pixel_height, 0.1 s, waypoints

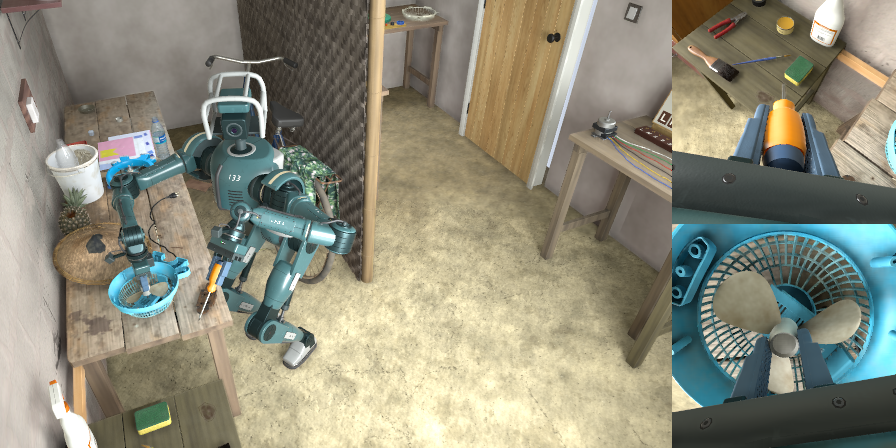R -663 1236 1250, -5 100 -3, -49 0 87, 27. L -360 1040 1073, -37 70 -62, -79 13 61, 30. Base. Camera 1349, -1 62 79, 100 1 0

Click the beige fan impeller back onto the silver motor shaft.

R143284112502500496473 L214278309501501499470 B500501500
